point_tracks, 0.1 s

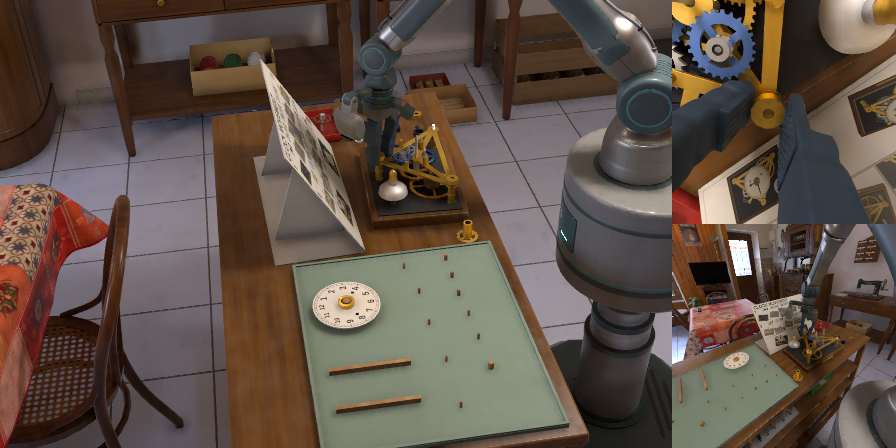R 87 -148 2057, -2 84 55, -69 38 -62, 25. Base. Camera 1242, -5 -79 -61
0: (376.4, 107.9, 1.991)
1: (380.5, 153.2, 2.070)
2: (367.3, 160.0, 2.043)
base: (0.000, 0.000, 0.000)

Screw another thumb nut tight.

0: (377.1, 108.0, 1.991)
1: (377.5, 154.9, 2.064)
2: (369.1, 156.0, 2.058)
